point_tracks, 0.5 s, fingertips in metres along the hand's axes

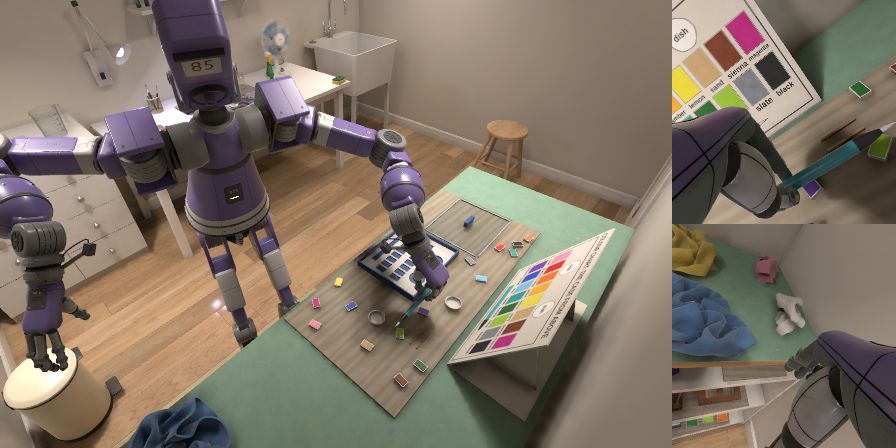R -555 243 765, 3 76 65, 10 65 -76, 96, tips 15 -12 123, 21 106 124, 4 106 125, -13 107 122. L 236 189 968, -2 72 69, -73 -49 49, 1, tips 15 -35 124, 16 -58 126, 7 -44 66, -10 -42 57. Base. Camera 854, -3 -76 -65
0: (40.0, 303.3, 0.686)
1: (83.6, 315.2, 0.809)
2: (58.7, 364.1, 0.721)
3 thumb: (0.015, -0.012, 0.123)
4 index: (0.021, 0.106, 0.124)
5 middle: (0.004, 0.106, 0.125)
6 ring: (-0.013, 0.107, 0.122)
10: (432.6, 265.0, 0.884)
11: (420.2, 291.4, 0.973)
12: (426.8, 296.0, 0.963)
13 thumb: (0.015, -0.035, 0.124)
14 index: (0.016, -0.058, 0.126)
15 middle: (0.007, -0.044, 0.066)
16 ring: (-0.010, -0.042, 0.057)
base: (0.000, 0.000, 0.000)

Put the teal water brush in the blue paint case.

0: (40.0, 303.2, 0.687)
1: (83.6, 315.0, 0.809)
2: (58.7, 364.0, 0.721)
10: (421.9, 233.3, 0.975)
11: (408.1, 256.6, 1.070)
12: (413.6, 260.8, 1.062)
13 thumb: (0.017, -0.053, 0.118)
14 index: (0.019, -0.040, 0.119)
15 middle: (0.007, -0.044, 0.063)
16 ring: (-0.010, -0.042, 0.056)
